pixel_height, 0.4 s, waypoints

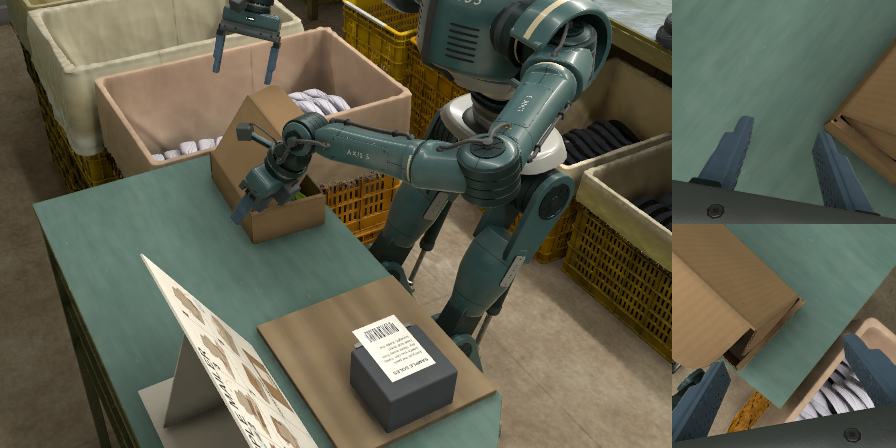R -171 746 1413, -20 91 -36, -98 -16 14, 94. L -135 844 1092, -49 86 16, 56 17 81, 50. Base. Camera 966, 1 62 78, 100 -2 0

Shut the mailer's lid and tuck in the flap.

R252068245520463485509 L218206096511541489500 B500500500
